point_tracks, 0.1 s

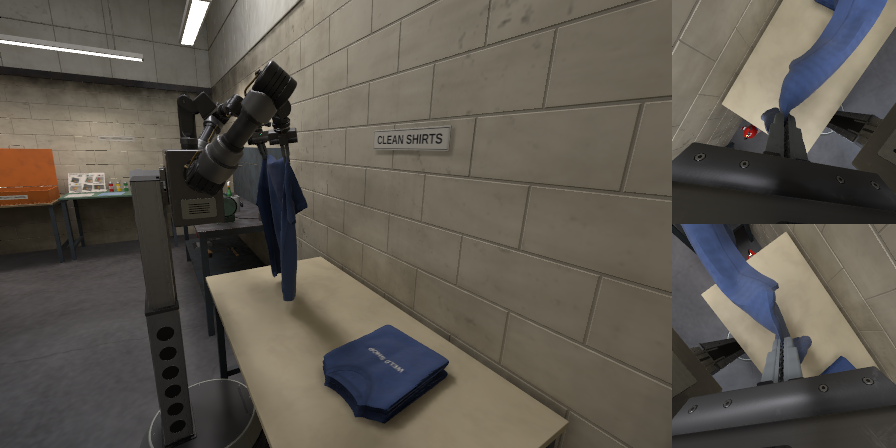R -205 -269 1263, 5 82 57, 99 -12 8, 3. L -350 -334 1513, 33 94 11, -63 30 -72, 4. Base. Camera 722, 2 -97 -24
0: (281.1, 129.3, 1.194)
1: (282.8, 158.4, 1.262)
2: (288.4, 157.8, 1.263)
10: (255.9, 132.3, 1.501)
11: (262.6, 156.1, 1.505)
12: (266.4, 155.4, 1.522)
base: (0.000, 0.000, 0.000)

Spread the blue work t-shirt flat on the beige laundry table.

0: (295.8, 120.8, 1.215)
1: (296.2, 149.9, 1.282)
2: (302.2, 149.3, 1.285)
10: (268.1, 125.4, 1.522)
11: (274.3, 148.9, 1.525)
12: (278.3, 148.3, 1.543)
